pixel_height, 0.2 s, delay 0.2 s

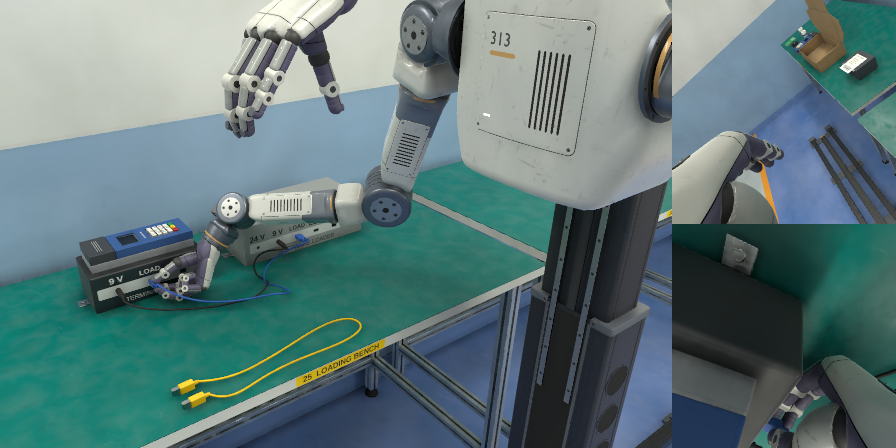R -373 632 1052, -91 16 -38, 20 98 -7, 4, tips 14 37 124, 24 55 126, 6 55 125, -10 43 56, -22 42 51. L -51 151 591, 0 100 0, 82 0 57, 96, tips 15 12 123, 21 -106 124, 4 -106 125, -13 -107 122, -28 -104 102. Base. Camera 677, 0 43 90, 100 1 0

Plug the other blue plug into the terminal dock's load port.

R158281046500500500496t504521492i498488495m499491495r500500500l501499501 L286110526 B500500500
